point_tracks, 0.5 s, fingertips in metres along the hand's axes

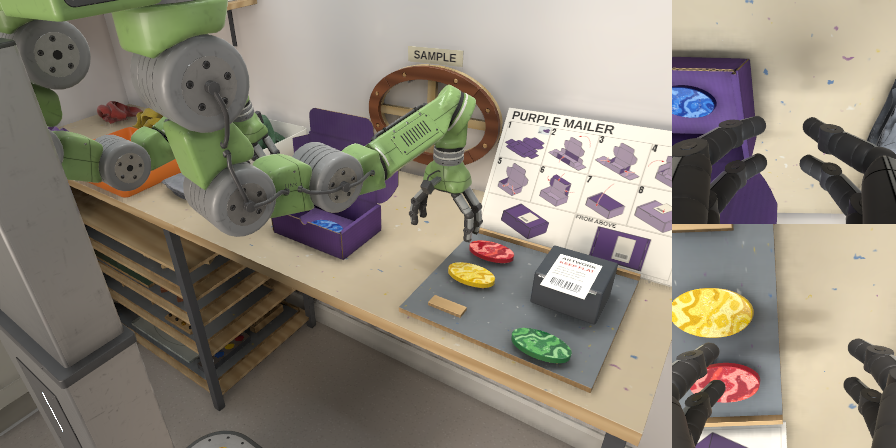R 233 -1 1096, 6 85 52, -78 -28 56, 108, tips 18 -62 147, 18 62 147, -18 62 146, -18 -62 146. L -189 -143 1289, 20 74 64, -78 -27 57, 30, tips 18 23 146, 18 -23 146, -18 -23 146, -18 22 146. Base. Camera 682, -7 -85 -51
0: (446.5, 172.2, 1.034)
1: (471.2, 231.5, 1.060)
2: (417.5, 214.6, 1.132)
3 thumb: (0.018, -0.062, 0.147)
4 index: (0.018, 0.062, 0.147)
5 middle: (-0.018, 0.062, 0.146)
6 ring: (-0.018, -0.062, 0.146)
10: (245.5, 125.4, 1.212)
11: (253.7, 164.2, 1.304)
12: (267.5, 168.5, 1.275)
13 thumb: (0.018, 0.023, 0.146)
14 index: (0.018, -0.023, 0.146)
15 middle: (-0.018, -0.023, 0.146)
16 ring: (-0.018, 0.022, 0.146)
base: (0.000, 0.000, 0.000)

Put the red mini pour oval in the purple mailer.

0: (495.8, 179.0, 1.035)
1: (520.2, 237.7, 1.061)
2: (463.1, 220.7, 1.134)
4 index: (0.018, 0.063, 0.147)
5 middle: (-0.018, 0.062, 0.147)
10: (245.7, 125.4, 1.212)
11: (253.8, 164.3, 1.303)
12: (267.6, 168.5, 1.275)
16 ring: (-0.018, 0.023, 0.146)
